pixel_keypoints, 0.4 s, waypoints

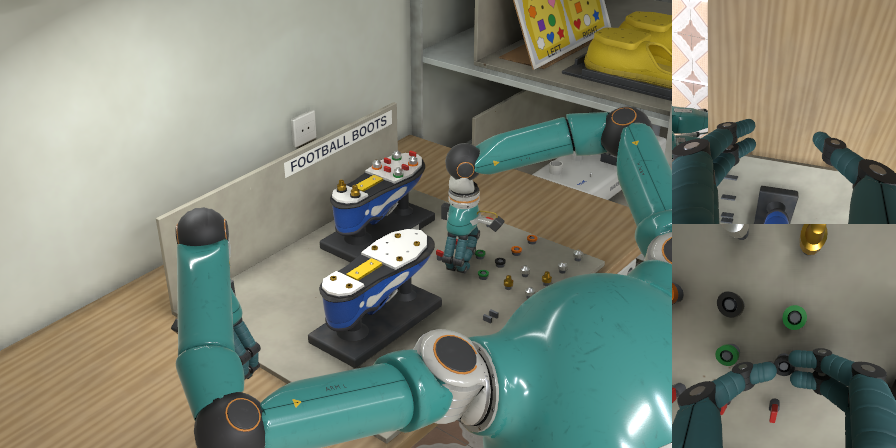R 259 84 1928, 6 86 50, -49 46 -74, 12, tips 0 -16 129, 12 13 130, -12 13 131. L -172 214 1441, 6 86 51, -81 -25 52, 62, tips 0 40 145, 12 -39 146, -12 -39 147. Base. Camera 1076, -5 -86 -50

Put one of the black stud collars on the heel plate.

R621430469622507468618514472t500503498i500498499m500497499 L377612500366694501408722499t500500500i500500500m500500500 B500500500
